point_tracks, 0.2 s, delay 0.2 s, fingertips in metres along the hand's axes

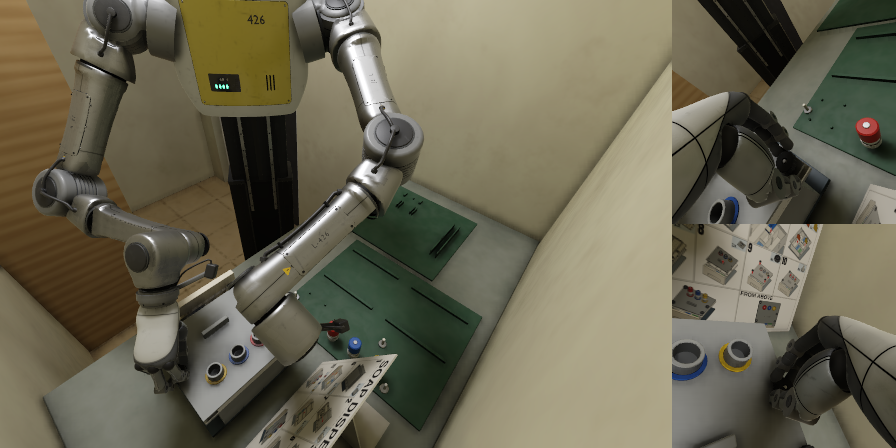R -297 275 594, -6 74 67, 8 67 -74, 12, tips 16 37 133, 26 61 134, 6 71 136, -12 47 60. L -99 230 663, -5 74 67, 34 65 -69, 32, tips 15 -27 134, 24 -75 135, 7 -75 135, -11 -45 63. Base. Camera 752, 6 -74 -67
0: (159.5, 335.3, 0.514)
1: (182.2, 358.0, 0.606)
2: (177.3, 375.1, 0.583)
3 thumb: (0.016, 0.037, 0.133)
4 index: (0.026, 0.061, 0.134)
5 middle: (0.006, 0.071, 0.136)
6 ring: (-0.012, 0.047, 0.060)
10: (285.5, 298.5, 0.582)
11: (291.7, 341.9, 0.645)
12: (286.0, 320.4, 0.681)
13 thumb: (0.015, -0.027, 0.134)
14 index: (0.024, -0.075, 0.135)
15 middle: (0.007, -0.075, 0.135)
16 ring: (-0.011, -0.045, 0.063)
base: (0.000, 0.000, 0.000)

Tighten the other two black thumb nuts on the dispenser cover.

0: (157.1, 335.3, 0.512)
1: (178.7, 361.3, 0.600)
2: (175.4, 372.1, 0.585)
3 thumb: (0.019, 0.072, 0.116)
4 index: (0.023, 0.051, 0.129)
5 middle: (0.006, 0.045, 0.124)
10: (286.8, 298.0, 0.583)
11: (297.2, 340.0, 0.649)
12: (282.2, 321.4, 0.678)
13 thumb: (0.014, -0.026, 0.133)
14 index: (0.025, -0.076, 0.135)
15 middle: (0.007, -0.079, 0.135)
16 ring: (-0.011, -0.044, 0.071)
